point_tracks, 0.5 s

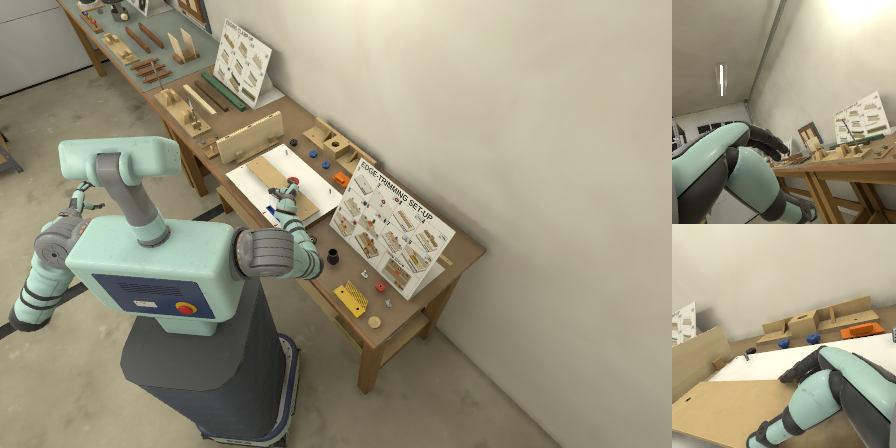R -214 -156 1537, -59 -31 75, 76 -51 39, 45, tips 13 -3 105, 13 72 108, 5 37 53. L -843 -102 1352, 27 -22 94, 24 96 16, 60, tips 12 -3 104, 18 -76 105, 4 -76 105. Base. Camera 1182, 0 -61 -80
0: (297.2, 191.5, 1.447)
1: (275.3, 188.1, 1.524)
2: (288.5, 180.5, 1.550)
3: (0.013, -0.003, 0.105)
4: (0.013, 0.072, 0.108)
5: (0.005, 0.037, 0.053)
10: (66.0, 199.7, 1.239)
11: (101.3, 205.1, 1.358)
12: (93.5, 183.2, 1.345)
13: (0.012, -0.003, 0.104)
14: (0.018, -0.076, 0.105)
15: (0.004, -0.076, 0.105)
base: (0.000, 0.000, 0.000)

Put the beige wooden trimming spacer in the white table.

0: (297.2, 193.1, 1.455)
1: (277.1, 188.9, 1.536)
2: (287.1, 183.0, 1.555)
3: (0.014, 0.020, 0.107)
4: (0.014, 0.055, 0.107)
10: (66.0, 199.7, 1.239)
11: (101.3, 205.2, 1.358)
12: (93.5, 183.1, 1.345)
13: (0.013, -0.003, 0.104)
15: (0.003, -0.077, 0.105)
